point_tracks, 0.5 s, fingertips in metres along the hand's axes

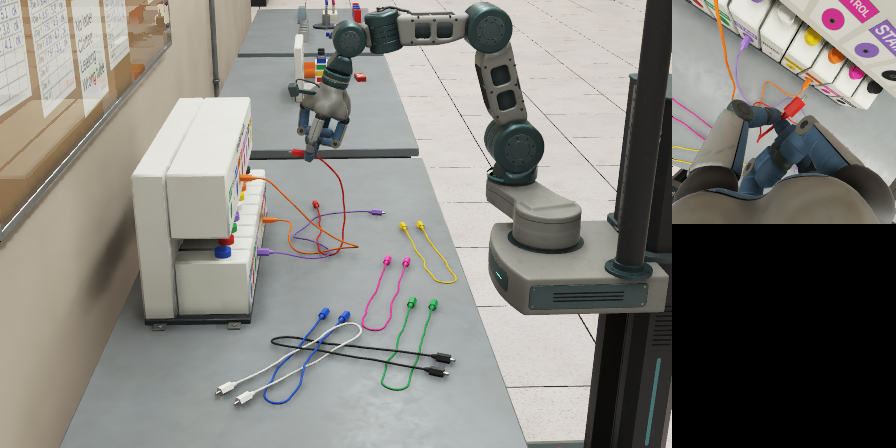R -53 -155 1928, -31 89 34, 19 -29 94, 0, tips 0 -18 156, -23 0 94, 0 -4 148, 15 0 121. Base. Camera 789, -1 -93 -37
0: (327.3, 100.8, 1.887)
1: (309.6, 153.2, 1.918)
2: (311.6, 151.2, 1.937)
3 thumb: (0.000, -0.018, 0.156)
4 index: (-0.023, 0.000, 0.094)
5 middle: (0.000, -0.004, 0.148)
6 ring: (0.015, 0.000, 0.121)
base: (0.000, 0.000, 0.000)

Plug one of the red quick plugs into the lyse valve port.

0: (295.4, 112.7, 1.827)
1: (277.1, 166.4, 1.857)
2: (277.2, 163.6, 1.876)
3 thumb: (0.000, -0.007, 0.150)
4 index: (-0.023, 0.000, 0.098)
5 middle: (0.000, -0.010, 0.144)
6 ring: (0.021, 0.000, 0.111)
